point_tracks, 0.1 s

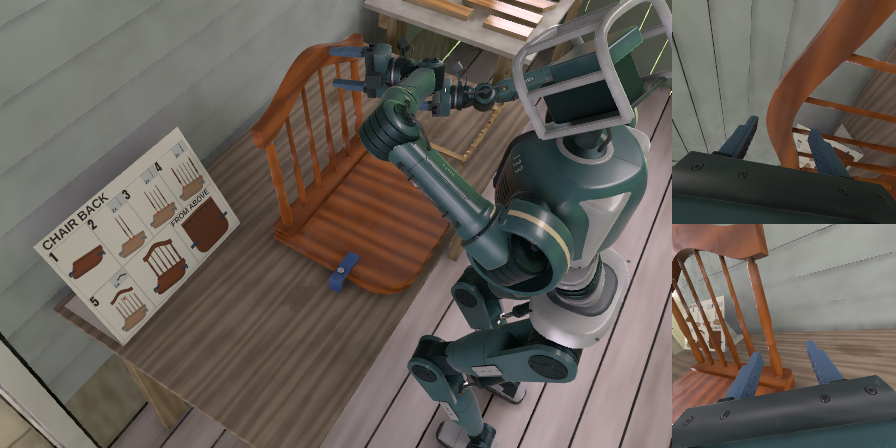R 187 -344 1603, -99 -5 16, 14 -76 63, 60. L 2 -348 1319, -95 -16 27, 9 68 73, 70. Base. Camera 1951, 1 -63 -78
0: (449.4, 96.1, 1.583)
1: (403.3, 105.1, 1.577)
2: (405.2, 86.5, 1.628)
10: (388.5, 71.3, 1.286)
11: (337.8, 83.7, 1.352)
12: (334.0, 48.5, 1.286)
base: (0.000, 0.000, 0.000)

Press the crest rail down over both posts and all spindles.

0: (449.4, 96.1, 1.583)
1: (403.3, 105.1, 1.577)
2: (405.3, 86.5, 1.628)
10: (404.5, 72.4, 1.277)
11: (352.6, 85.1, 1.341)
12: (349.5, 49.7, 1.276)
